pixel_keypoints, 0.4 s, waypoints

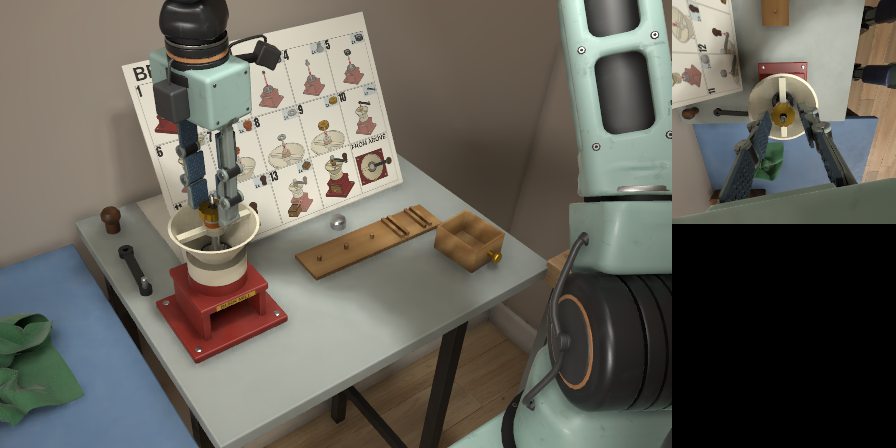R -148 -30 803, -3 78 62, 76 42 -49, 42. Base. Camera 679, 5 -78 -62

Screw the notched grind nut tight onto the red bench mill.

R368328500351465474402457527 B500500500
